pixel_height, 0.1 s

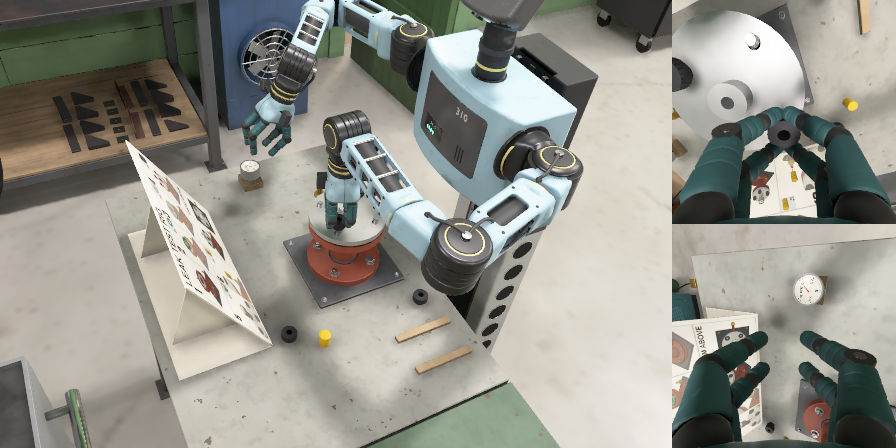R -117 903 1141, -36 93 -12, 81 37 45, 31, tips 18 -23 131, 19 23 131, -19 24 131, -19 -24 131. L 62 880 884, 0 100 0, 9 0 -100, 0, tips 20 6 130, 19 -8 131, -19 -6 131, -19 6 132. Base. Camera 1073, 5 71 70, 100 -6 0

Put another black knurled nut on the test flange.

R260144170t500500500m500500500r500500500 L338220191500494500500t499489495i500520490m500518490r500480490 B500500500
